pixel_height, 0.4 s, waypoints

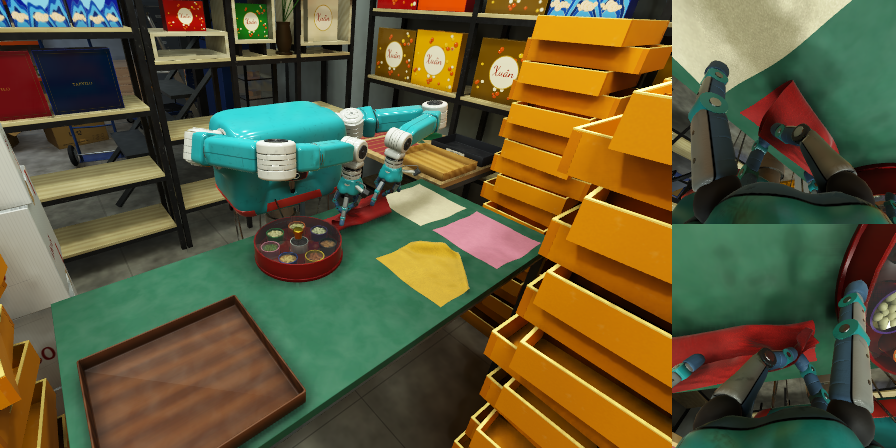R 64 578 1026, 0 100 0, -95 0 31, 0, tips 0 11 116, 81 0 120, 0 23 121, -79 0 121. L 200 576 1143, -7 99 10, 71 12 -70, 0, tips 0 -11 117, 76 0 122, 0 -24 121, -75 0 122. Base. Camera 648, 2 52 85, 100 -4 0

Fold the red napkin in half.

R354213076500500500500t500514487i503500497m500470482r500500500 L392195086496500497500t500485486i501500500m500530482r499500500 B500500500
